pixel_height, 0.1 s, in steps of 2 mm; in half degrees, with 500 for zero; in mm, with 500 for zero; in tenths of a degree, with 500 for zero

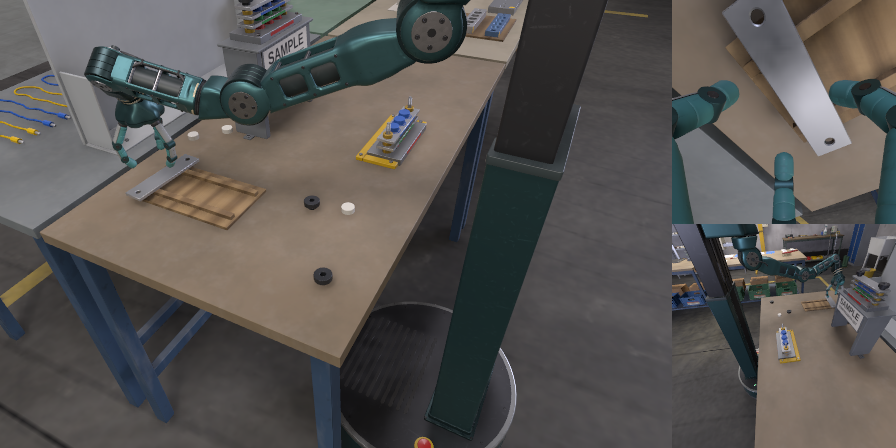R -423 571 918, 1 100 0, -2 0 -100, 80, tips 0 -48 152, 42 24 152, -42 24 152. Base. Camera 1442, -1 65 76, 100 2 0

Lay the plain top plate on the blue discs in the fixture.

R153154436500500500501t500500500i500500500m500500500 B500500500
